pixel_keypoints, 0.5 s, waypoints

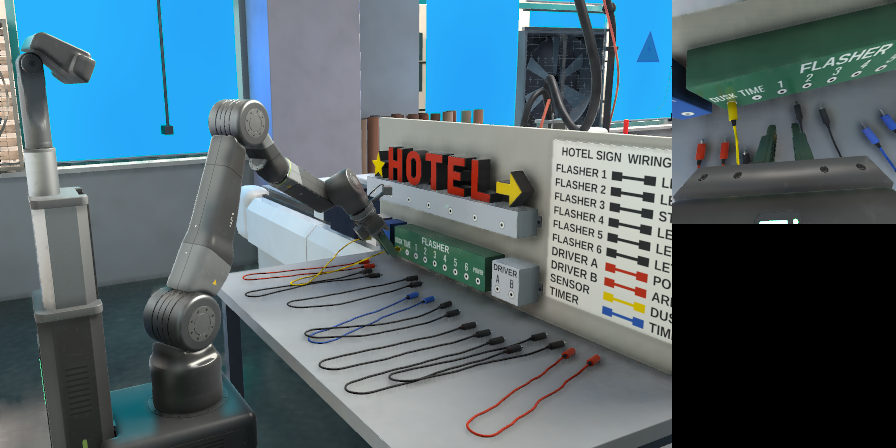R 147 72 1720, 56 75 34, 30 20 -93, 21. Base. Camera 1383, -2 -98 -21

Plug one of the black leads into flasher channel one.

R541508491562555490568561490 B500500500
